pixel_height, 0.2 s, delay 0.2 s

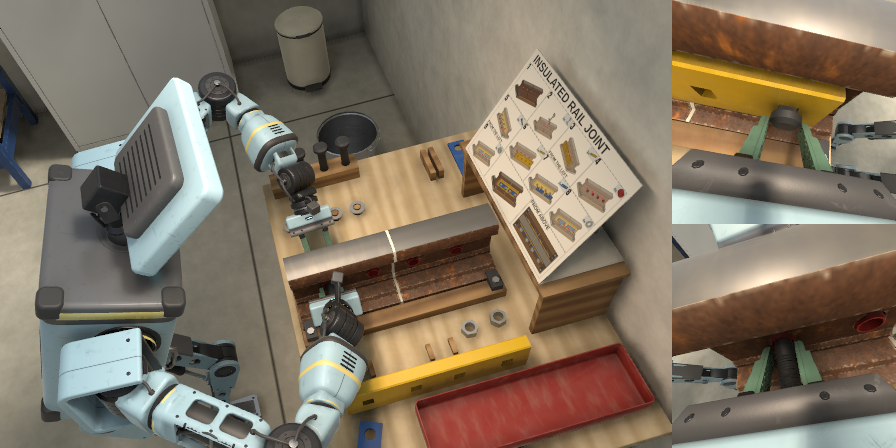R -156 1217 722, -19 58 79, 97 0 23, 30. L -179 1214 819, 21 71 -67, -97 5 -25, 41. Base. Camera 1316, -9 79 60, 99 12 0

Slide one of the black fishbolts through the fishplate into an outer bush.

R330291099500500500500 L321261103497501506486 B500500500
